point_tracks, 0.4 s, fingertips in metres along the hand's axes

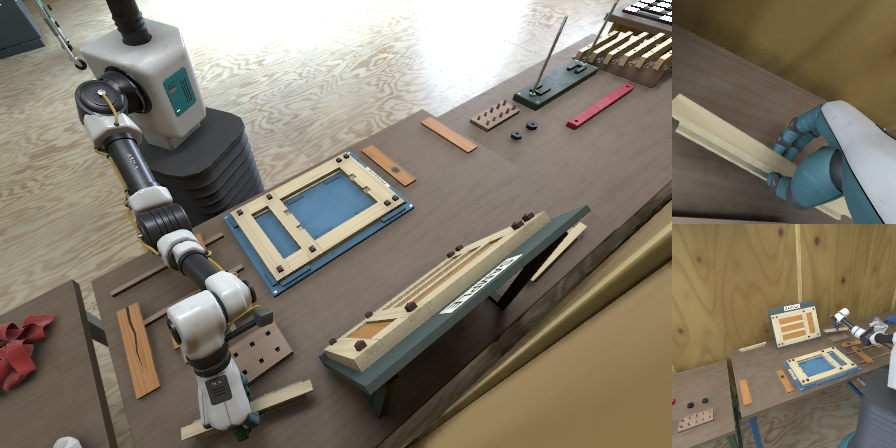R -162 344 617, 6 61 79, 31 74 -60, 16, tips 15 32 124, 23 61 125, 6 64 126, -10 40 59, -21 40 54. Base. Camera 1560, -6 -61 -79
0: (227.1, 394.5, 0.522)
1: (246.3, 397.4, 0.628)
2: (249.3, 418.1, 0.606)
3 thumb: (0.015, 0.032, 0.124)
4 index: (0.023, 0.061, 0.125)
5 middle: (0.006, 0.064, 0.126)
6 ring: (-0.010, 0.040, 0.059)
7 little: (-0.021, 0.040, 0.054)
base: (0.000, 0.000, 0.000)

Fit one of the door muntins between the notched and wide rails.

0: (216.7, 367.5, 0.525)
1: (237.6, 379.0, 0.626)
2: (240.0, 390.4, 0.613)
3 thumb: (0.017, 0.050, 0.117)
4 index: (0.022, 0.052, 0.122)
5 middle: (0.005, 0.053, 0.121)
6 ring: (-0.010, 0.040, 0.057)
7 little: (-0.021, 0.041, 0.051)
